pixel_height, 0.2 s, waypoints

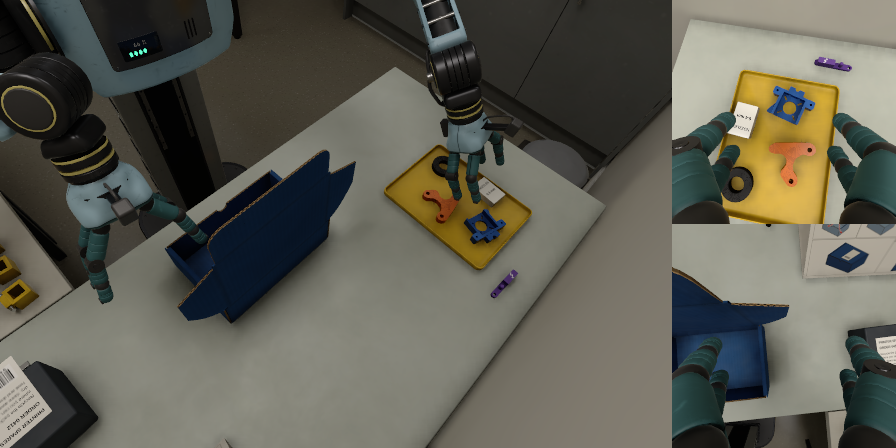R -215 504 241, 23 91 -34, -74 -6 -67, 112, tips 19 -66 131, 19 66 131, -19 66 131, -19 -66 131. L 307 616 480, 43 86 -29, -57 1 -82, 91, tips 19 53 131, 19 -53 131, -19 -54 131, -19 53 131. Base. Camera 739, 5 86 51, 100 -6 0

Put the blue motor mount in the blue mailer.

R148255235500499500500t500500500i500500500m500500500r500500500 L493203089500536501499t500500500i500500500m500499500r500500500 B500500500
